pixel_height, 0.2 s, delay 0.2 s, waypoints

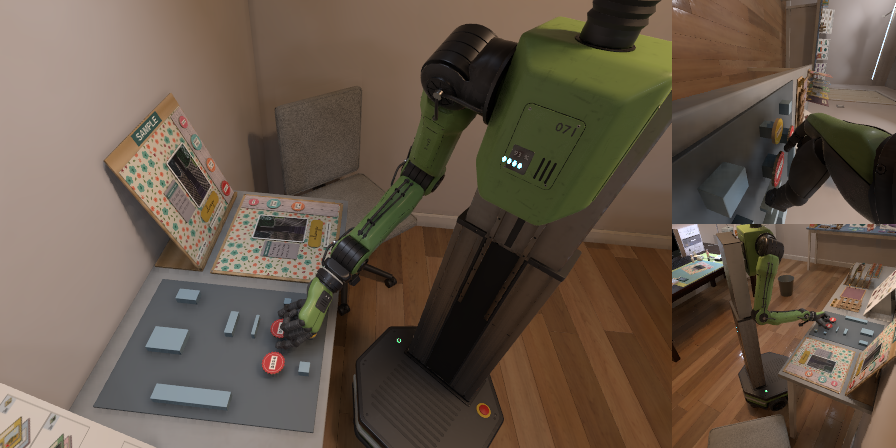R -89 733 420, -82 57 -5, 5 0 -100, 42, tips 15 8 124, 15 85 126, 6 44 74, -10 40 66. Base. Camera 761, 3 69 72, 100 -4 0

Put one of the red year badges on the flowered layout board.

R282328025500500500496t500504500i500497500m500500500r500500500 B500500501
